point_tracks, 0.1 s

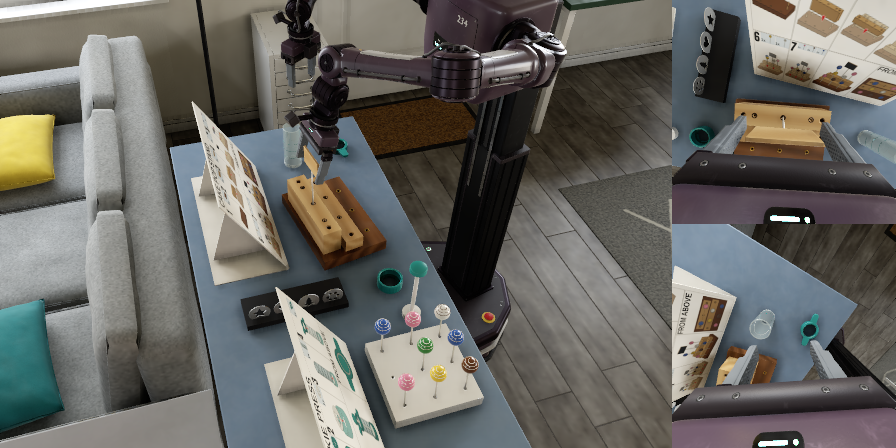R -95 -411 1778, -2 70 72, 64 -54 54, 70. L -63 -142 1563, -24 75 62, -44 -65 62, 100. Base. Camera 1257, 2 -70 -71
0: (299.8, 36.5, 1.692)
1: (289.9, 82.4, 1.754)
2: (311.5, 69.0, 1.802)
10: (320.5, 123.5, 1.490)
11: (299.3, 150.7, 1.601)
12: (319.7, 179.9, 1.526)
base: (0.000, 0.000, 0.000)

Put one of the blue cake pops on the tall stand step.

0: (299.9, 36.6, 1.692)
1: (289.9, 82.5, 1.754)
2: (311.5, 69.0, 1.802)
10: (320.9, 121.2, 1.486)
11: (299.7, 148.6, 1.597)
12: (320.1, 177.8, 1.522)
